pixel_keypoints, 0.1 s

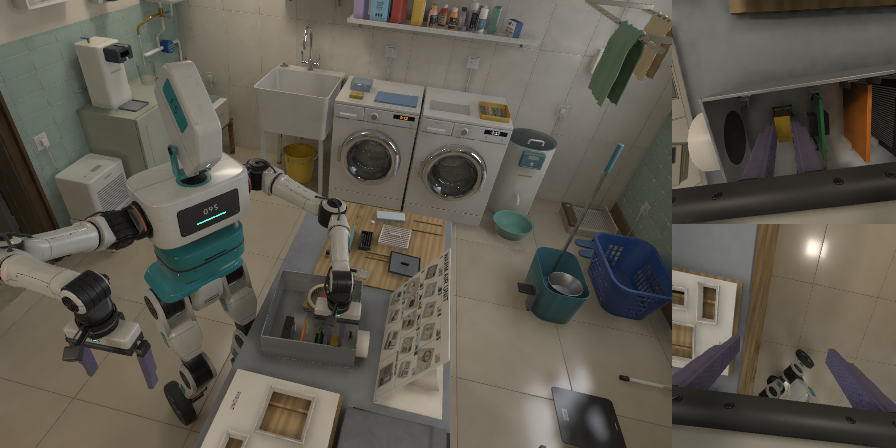R -460 324 895, -7 79 61, -98 -16 10, 128. L -5 361 1281, -7 79 61, -99 -13 5, 21. Base. Camera 1105, 7 -79 -61

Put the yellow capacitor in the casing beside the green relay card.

L500636502494673501501674502 B500500500
